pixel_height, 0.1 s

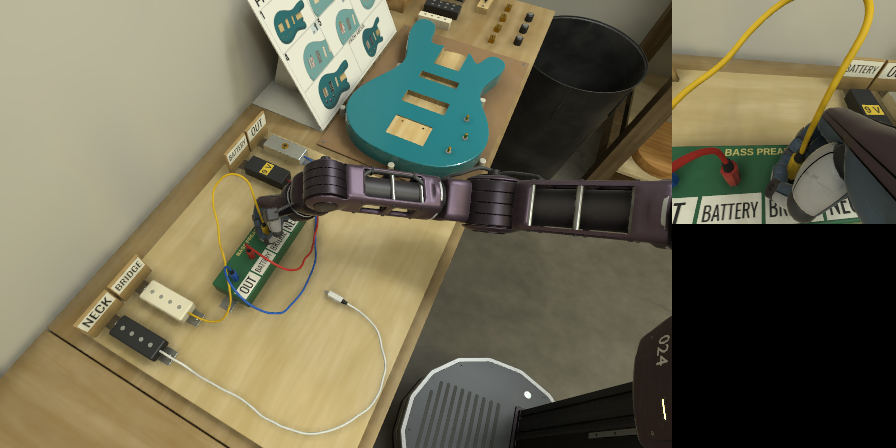R -125 628 341, -28 87 -40, -57 18 80, 0, tips 18 35 90, 16 41 91, 5 38 52, -9 36 47, -18 35 43. Base. Camera 656, 1 86 51, 100 -1 0

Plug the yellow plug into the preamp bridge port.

R262239025500500499500t500514491i503487490m500500501r500500500l500501500 B500500500
